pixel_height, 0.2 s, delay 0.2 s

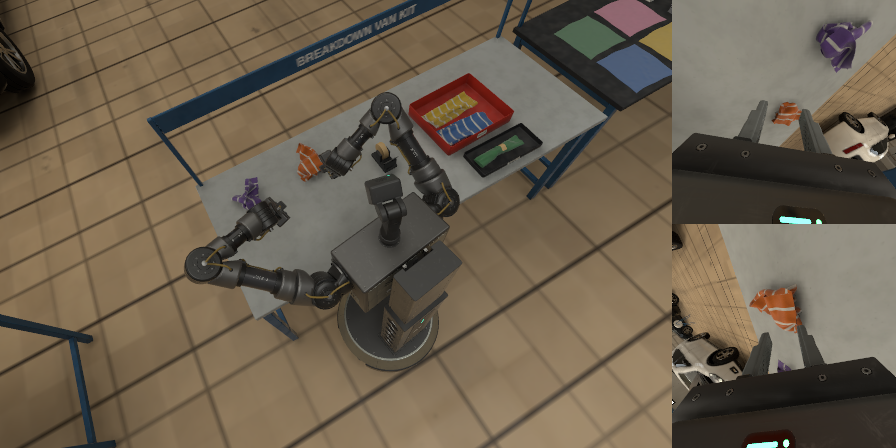R -157 1233 907, -31 77 56, 42 64 -64, 36. L -337 1208 684, -6 82 58, -65 -47 60, 45. Base. Camera 1407, -8 89 45, 100 9 0

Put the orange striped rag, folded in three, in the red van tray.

R324164173500500500500 L278209199500500500500 B500500483
